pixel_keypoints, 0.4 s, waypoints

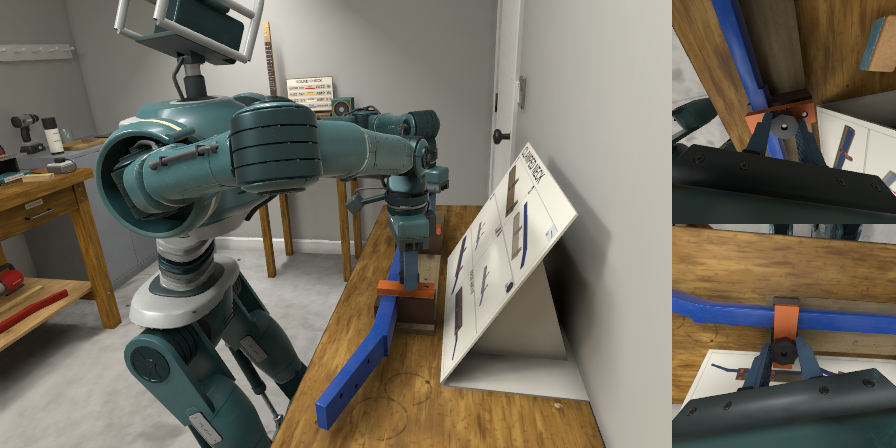R 123 90 783, 7 93 35, -5 -35 94, 32. L 192 -11 1039, 6 94 34, 77 18 -62, 32. Base. Camera 1338, -7 -93 -35

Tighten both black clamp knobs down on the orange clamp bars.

R571478500568580523577574476 L585413504585493510583488497 B500500500
